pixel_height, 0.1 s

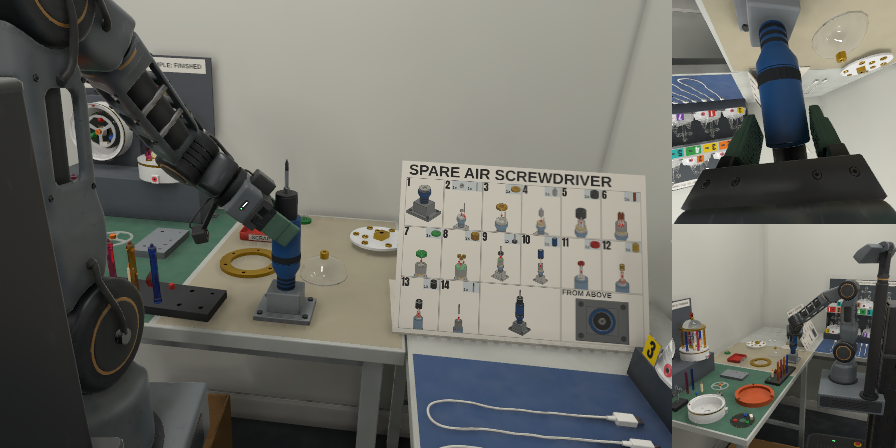R -75 281 708, 74 64 19, -25 0 97, 58. Base. Camera 447, 2 36 93, 100 -5 0

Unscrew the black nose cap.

R283212189500500500500 B500500500
